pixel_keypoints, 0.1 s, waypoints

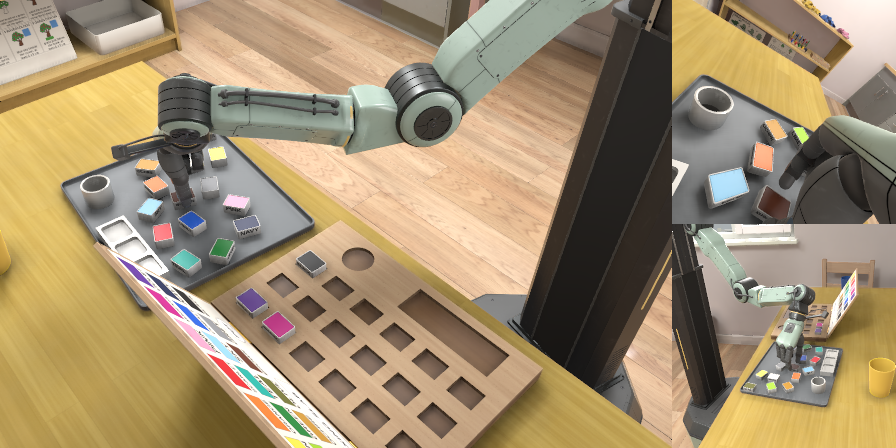R -265 -62 1094, 0 73 68, -35 -64 68, 21, tips 20 28 149, 20 84 150, 8 52 89, -13 48 80. Base. Camera 1607, 0 -73 -68

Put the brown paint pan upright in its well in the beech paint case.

R335364505349461503345438506t500500501i500500501m500501500r500500500
